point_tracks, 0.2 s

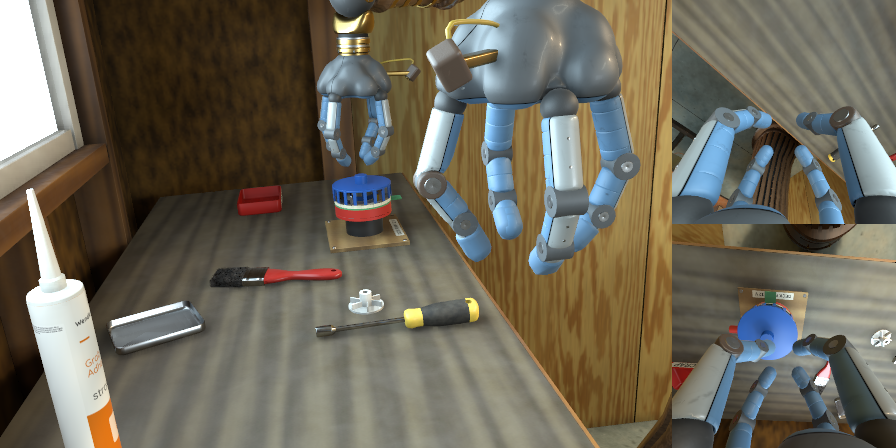R 36 -130 1196, 3 95 32, -60 27 -75, 42, tips 0 -31 179, 31 0 179, 0 30 178, -31 0 179. L 150 8 508, 8 94 33, -99 10 -4, 56, tips 0 38 179, 38 0 179, 0 -38 179, -38 0 179. Base. Camera 1383, -9 -94 -32
0: (353.1, 87.3, 1.158)
1: (363.6, 149.8, 1.219)
2: (344.4, 155.9, 1.172)
3: (0.000, -0.031, 0.179)
4: (0.031, 0.000, 0.179)
5: (0.000, 0.030, 0.178)
6: (-0.031, 0.000, 0.179)
10: (526.9, 78.5, 0.469)
11: (477.4, 237.8, 0.506)
12: (571.6, 227.9, 0.509)
13: (0.000, 0.038, 0.179)
14: (0.038, 0.000, 0.179)
15: (0.000, -0.038, 0.179)
16: (-0.038, 0.000, 0.179)
base: (0.000, 0.000, 0.000)

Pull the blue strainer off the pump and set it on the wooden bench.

0: (353.7, 87.2, 1.170)
1: (366.6, 148.8, 1.230)
2: (346.7, 155.4, 1.185)
5: (0.000, 0.031, 0.179)
10: (526.9, 78.8, 0.469)
11: (477.2, 238.1, 0.506)
12: (571.9, 228.2, 0.509)
